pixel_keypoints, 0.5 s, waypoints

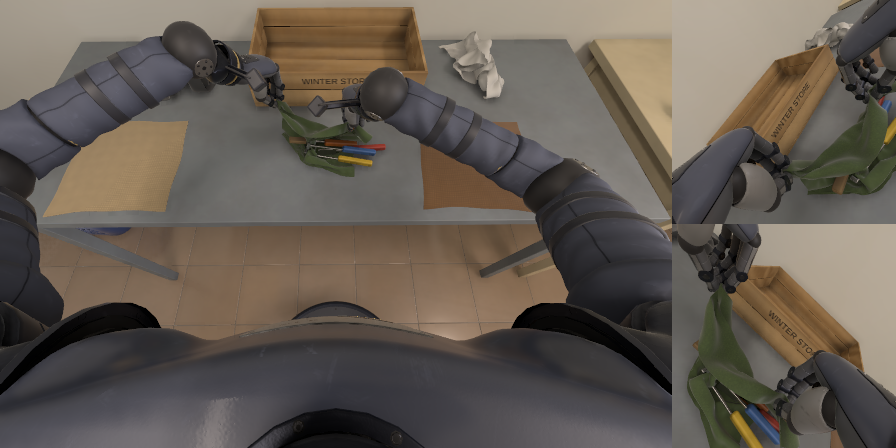R 35 -229 619, -2 33 94, -19 -93 32, 0, tips 16 46 122, 22 57 126, 4 55 124, -12 51 121, -28 53 110. L -144 -277 607, 5 33 94, -51 82 -26, 0, tips 16 -49 120, 21 -58 126, 4 -50 123, -12 -52 122, -28 -53 110. Base. Head 0 66. Camera 596, 0 -41 -91

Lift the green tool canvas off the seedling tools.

R523217449519301461516291460t502514494i498487495m501497499r500500500l500500500 L415210486433291493438282491t502487494i498514495m500501499r500500500l500500500 B500500500
